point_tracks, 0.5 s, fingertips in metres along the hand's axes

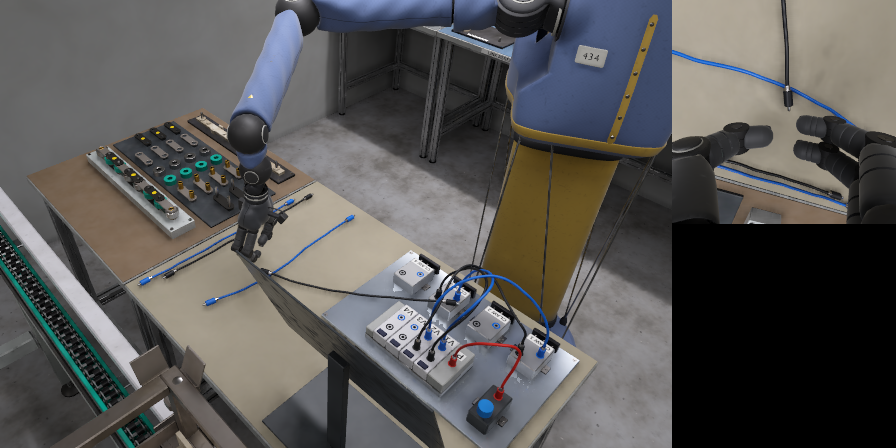R -210 67 1471, -8 74 66, -45 57 -69, 22, tips 0 -23 159, 15 22 160, -15 22 160. Base. Camera 1087, 2 -76 -65
0: (255.5, 214.1, 1.391)
1: (260.6, 243.4, 1.486)
2: (251.8, 252.9, 1.456)
3 thumb: (0.000, -0.023, 0.159)
4 index: (0.015, 0.022, 0.160)
5 middle: (-0.015, 0.022, 0.160)
base: (0.000, 0.000, 0.000)

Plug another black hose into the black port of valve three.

0: (263.7, 229.3, 1.407)
1: (268.2, 257.4, 1.501)
2: (259.6, 267.0, 1.472)
5 middle: (-0.015, 0.021, 0.160)
